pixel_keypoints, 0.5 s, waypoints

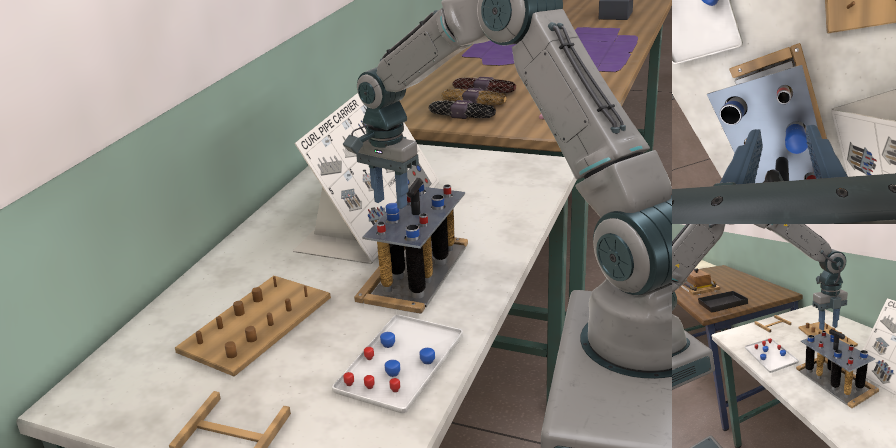R 104 -49 1618, 10 88 46, -77 -23 60, 43. Base. Camera 906, -10 -88 -46

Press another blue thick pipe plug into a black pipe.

R542506420564595430530594416 B500500500
